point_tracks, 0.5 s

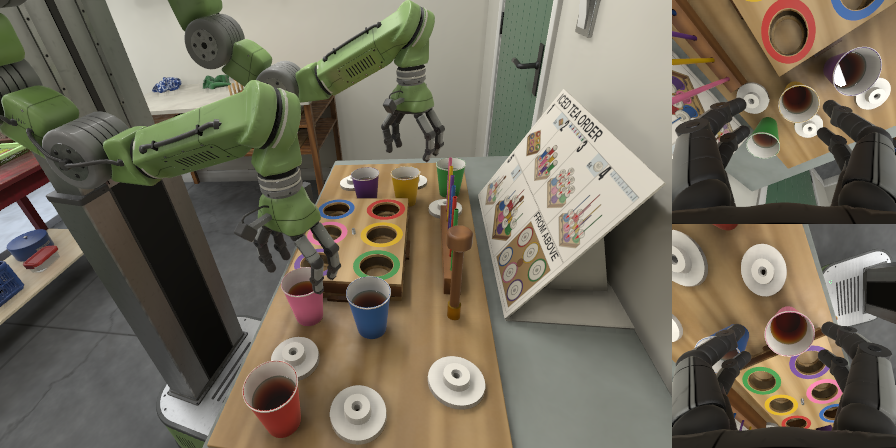R -59 73 609, 12 83 55, -80 -25 55, 86, tips 18 -52 147, 18 50 147, -18 50 147, -18 -50 147. L 176 -175 860, 12 83 55, -71 -31 63, 85, tips 18 51 147, 18 -50 147, -18 -50 147, -18 50 147. Base. Camera 524, -12 -82 -55
0: (285.2, 205.3, 0.544)
1: (324.2, 278.1, 0.581)
2: (276.2, 257.8, 0.638)
3: (0.018, -0.052, 0.147)
4: (0.018, 0.050, 0.147)
5: (-0.018, 0.050, 0.147)
6: (-0.018, -0.050, 0.147)
10: (410.3, 95.2, 0.794)
11: (392.6, 143.6, 0.893)
12: (430.6, 152.0, 0.827)
13: (0.018, 0.051, 0.147)
14: (0.018, -0.050, 0.147)
15: (-0.018, -0.050, 0.147)
16: (-0.018, 0.050, 0.147)
base: (0.000, 0.000, 0.000)

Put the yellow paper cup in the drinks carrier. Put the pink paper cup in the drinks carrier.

0: (284.8, 205.0, 0.543)
1: (324.3, 277.9, 0.579)
2: (276.2, 257.7, 0.638)
3: (0.018, -0.051, 0.147)
4: (0.018, 0.051, 0.147)
5: (-0.018, 0.051, 0.147)
6: (-0.018, -0.051, 0.147)
10: (405.3, 106.1, 0.824)
11: (403.8, 147.4, 0.934)
12: (408.7, 165.5, 0.846)
14: (0.018, -0.051, 0.146)
15: (-0.018, -0.051, 0.146)
16: (-0.018, 0.051, 0.146)
